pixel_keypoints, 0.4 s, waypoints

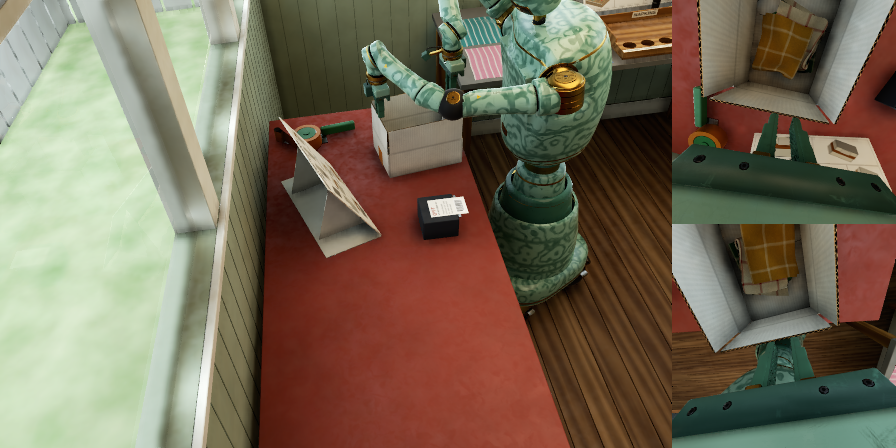R 390 -459 2018, 10 72 68, -22 -65 73, 20. L 146 -373 1974, 11 69 71, 22 68 -70, 18. Base. Camera 1353, -11 -71 -70

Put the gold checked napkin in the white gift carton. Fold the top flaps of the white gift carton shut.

R621256504623309502619300502 L533292509537343509533331511 B500500500
